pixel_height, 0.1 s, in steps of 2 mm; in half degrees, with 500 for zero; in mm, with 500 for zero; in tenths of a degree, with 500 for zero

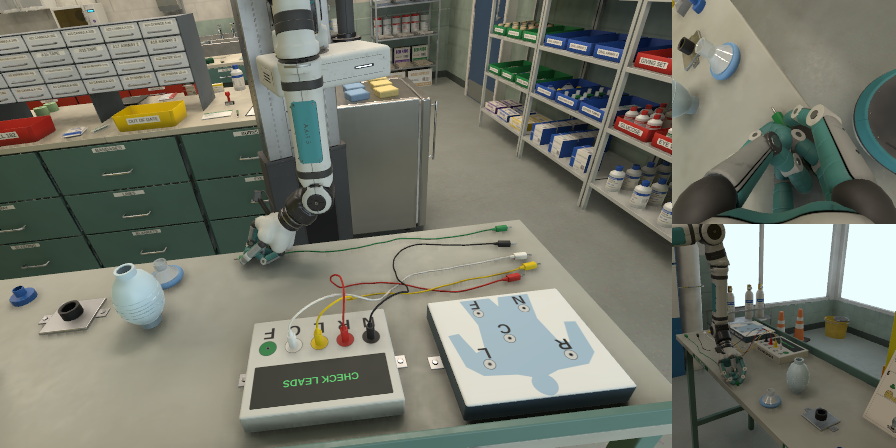R -267 532 707, -77 64 4, 64 77 -3, 22, tips 0 32 91, 12 -4 144, -3 -10 125, 8 -13 107, -14 -5 146. Base. Camera 1381, -5 54 84, 100 10 0

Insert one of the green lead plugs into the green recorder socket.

R247256424500500500506t500496509i484505490m492495488r505496486l512504494
